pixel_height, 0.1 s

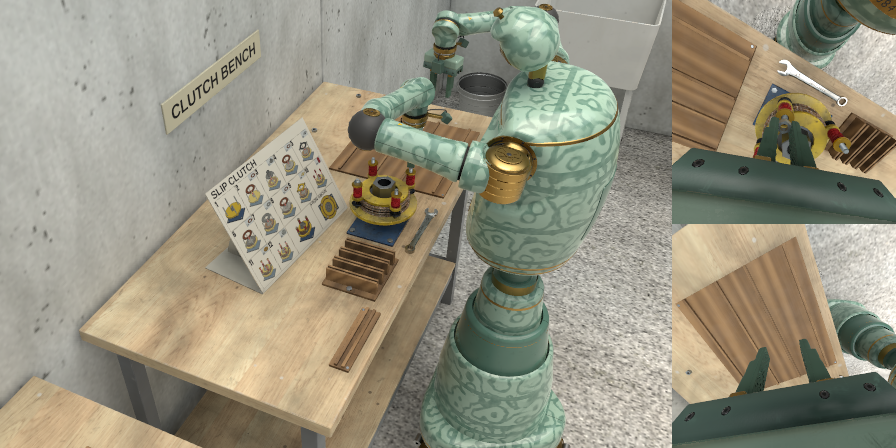R 317 1057 1946, 0 100 0, 81 0 -58, 43. L 202 1093 1617, 0 100 0, -17 0 -99, 16. Base. Camera 1273, 0 63 78, 100 1 0

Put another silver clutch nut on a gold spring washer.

R440090216 L410161177500500500484 B500500500
